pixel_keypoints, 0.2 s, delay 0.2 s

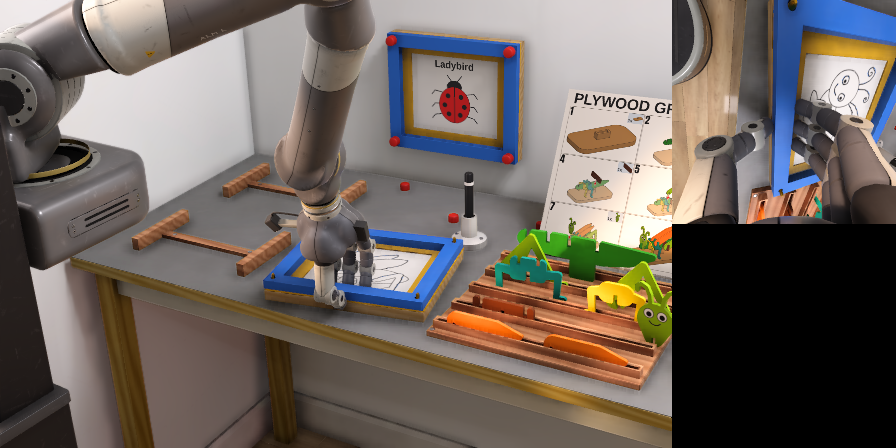R 12 102 1677, 18 72 67, 33 -69 65, 23, tips 0 -26 175, 30 21 178, 0 21 178, -30 21 178. Base. Camera 826, -6 -91 -41

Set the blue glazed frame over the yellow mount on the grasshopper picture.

R493503497501600494511564499t500493500i500507500m500507500r500507500 B500500500
